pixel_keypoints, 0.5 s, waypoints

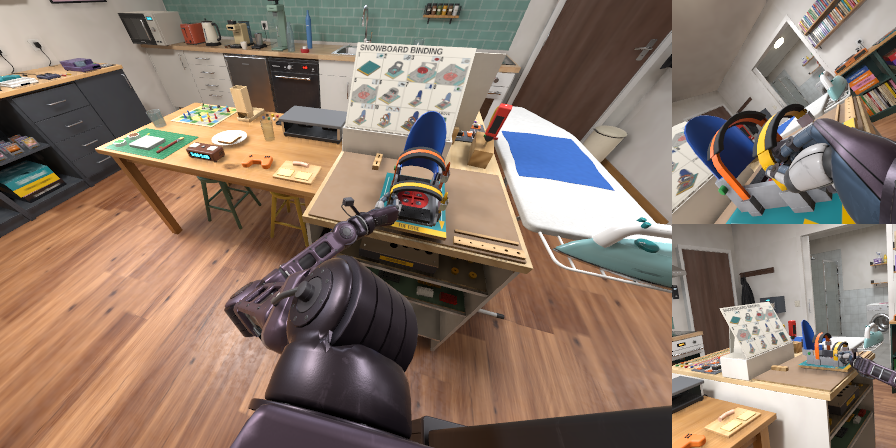R 162 -80 668, 31 -64 70, 94 12 -30, 0, tips 20 35 104, 21 46 106, 5 44 105, -9 36 47, -18 35 43. Base. Head -78 46. Camera 512, 0 -69 -72

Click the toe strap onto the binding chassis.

R547496501545457507561459494t495484500i499516499m500517499r501497502l500500503 B500500500
